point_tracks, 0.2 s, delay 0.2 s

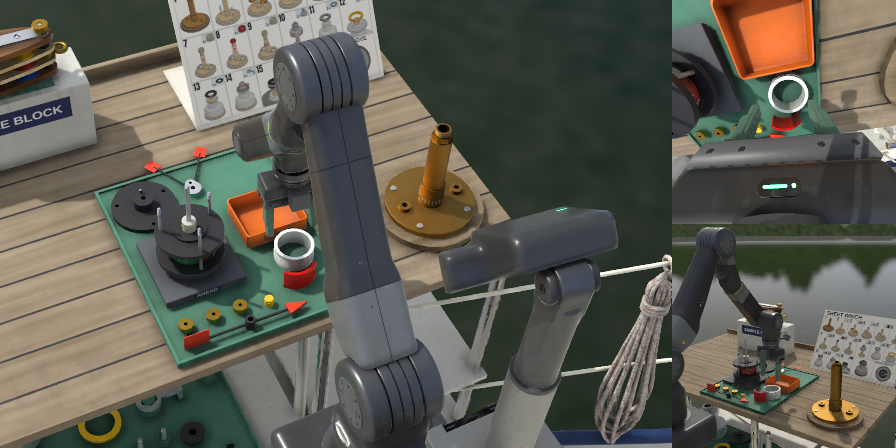R -79 -1 1953, -6 68 73, 93 -22 28, 68. Base. Camera 1580, 6 -65 -76
0: (291.8, 173.7, 1.865)
1: (265.8, 228.3, 1.941)
2: (313.8, 216.9, 1.965)
base: (0.000, 0.000, 0.000)

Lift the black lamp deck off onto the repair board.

0: (258.0, 130.5, 1.803)
1: (236.9, 189.1, 1.875)
2: (271.0, 193.8, 1.873)
